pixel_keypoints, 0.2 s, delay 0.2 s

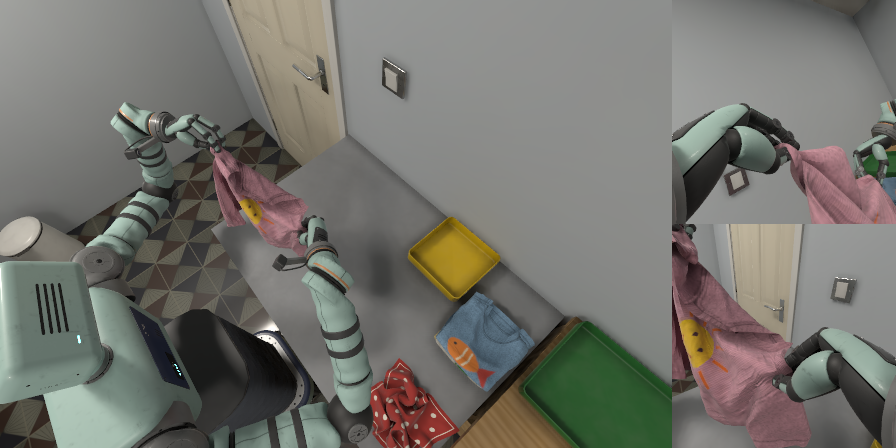R -82 17 726, -52 6 85, 35 -90 28, 0, tips 11 38 102, 14 48 105, 3 45 104. L -252 -159 677, 77 60 23, -60 52 61, 0, tips 11 -43 101, 21 -45 105, 2 -47 105. Base. Camera 983, -11 -47 -88

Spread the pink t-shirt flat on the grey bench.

R483504416467510448471498444t505520490i503482492m502495498 L333338523382394536387384541t505483491i495515493m501508496 B500500500
